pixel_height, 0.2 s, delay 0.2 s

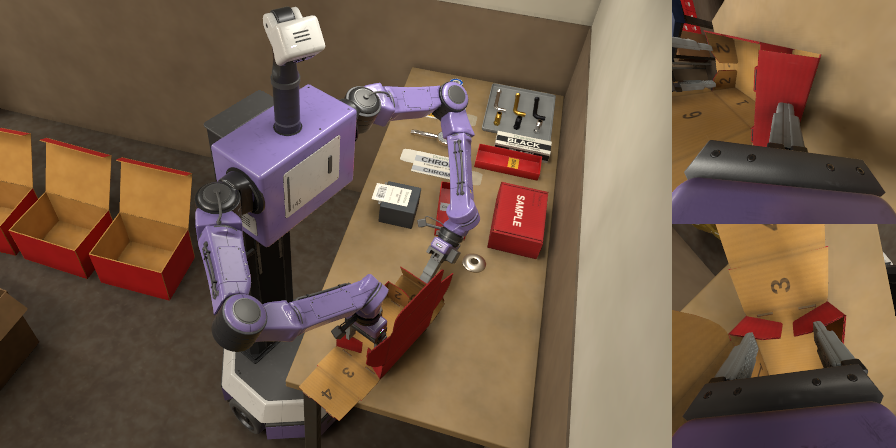R 102 1358 824, 1 100 -2, -75 2 66, 79. L 278 1360 1033, -45 73 -52, 48 69 55, 0. Base. Camera 1440, 2 74 67, 100 -2 0

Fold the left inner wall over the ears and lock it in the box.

R363346070499501499499 L425279077500500501500 B500500500
